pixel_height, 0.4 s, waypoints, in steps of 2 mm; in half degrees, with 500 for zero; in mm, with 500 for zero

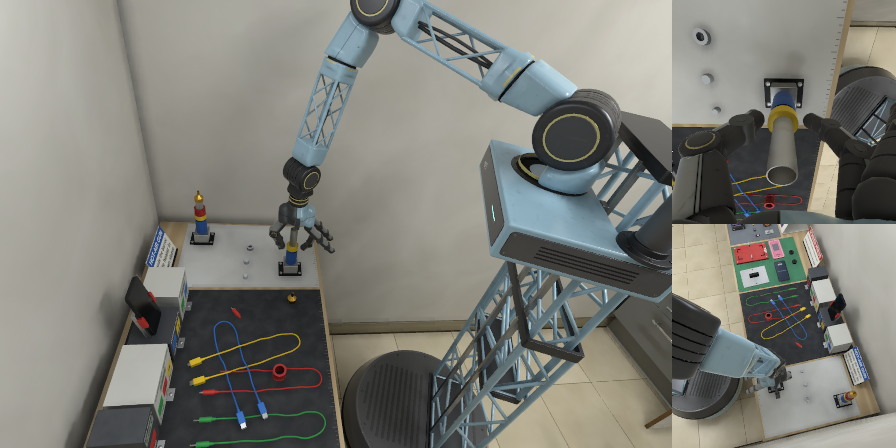R -9 849 902, -1 100 0, 100 1 10, 49, tips 0 -37 176, 30 124 157, 0 35 178, -30 125 157. Camera 1752, 10 63 77, 99 -16 0

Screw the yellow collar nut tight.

R292243452500455500499t500500500i500500500m500500500r500500500
